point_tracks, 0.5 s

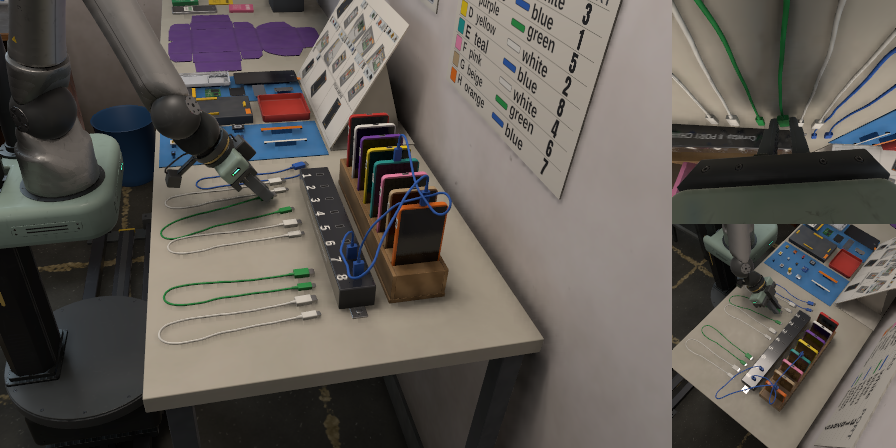R -133 -60 1087, 54 51 68, -46 -50 74, 15. Base. Camera 621, 4 -81 -59
0: (218.7, 152.1, 1.006)
1: (265.9, 194.9, 1.074)
2: (258.9, 186.1, 1.100)
base: (0.000, 0.000, 0.000)

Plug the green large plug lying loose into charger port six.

0: (187.6, 128.6, 0.973)
1: (223.4, 186.8, 1.035)
2: (216.8, 184.9, 1.048)
